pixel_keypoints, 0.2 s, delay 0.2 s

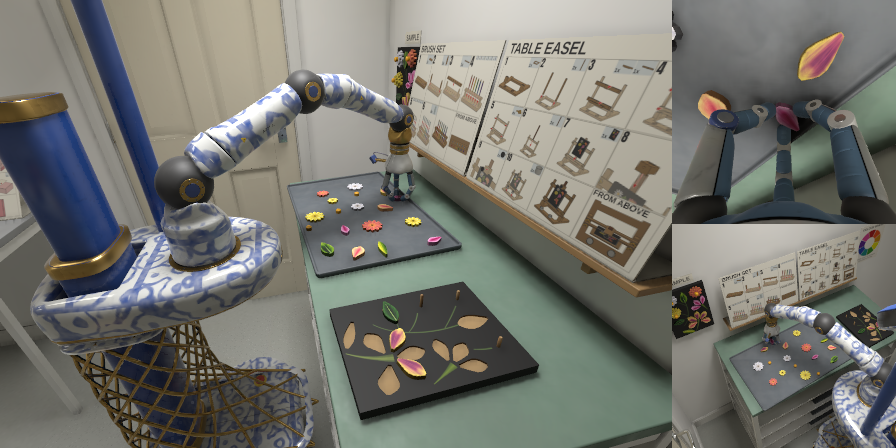R 204 -93 1061, 5 87 49, 89 -26 36, 24, tips 0 -19 146, 18 10 147, -17 10 146. Base. Camera 470, -6 -87 -49

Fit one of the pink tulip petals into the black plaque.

R562393479556448483564445477t500502499i496498498m503499499 B500500500
